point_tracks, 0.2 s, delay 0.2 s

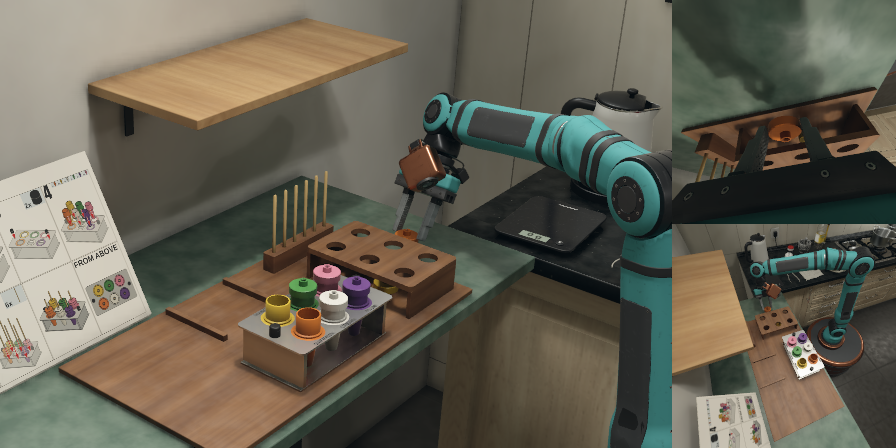R 141 12 2122, -34 94 2, 79 30 -53, 44. Camera 1885, 4 -90 -43
0: (431.0, 169.5, 2.120)
1: (395.5, 224.1, 2.139)
2: (423.6, 234.2, 2.105)

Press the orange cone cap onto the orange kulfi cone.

0: (442.9, 150.1, 2.019)
1: (406.8, 207.7, 2.038)
2: (431.1, 216.9, 2.007)
